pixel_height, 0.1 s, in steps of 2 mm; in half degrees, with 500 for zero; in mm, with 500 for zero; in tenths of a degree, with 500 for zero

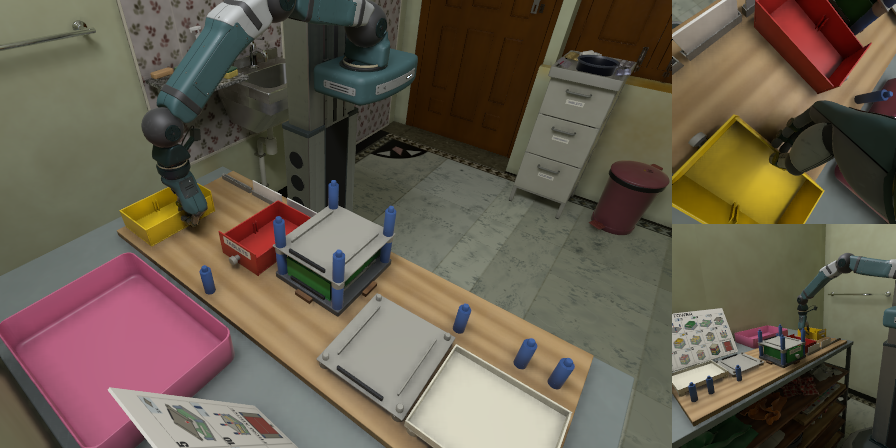R -347 584 762, -47 80 38, 62 60 -50, 6, tips 15 33 124, 24 54 125, 6 55 125. Base. Camera 1486, 1 63 78, 100 -2 0

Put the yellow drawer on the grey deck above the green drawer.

R184210453500500500494t501505498i500499499m500496498 B500500500
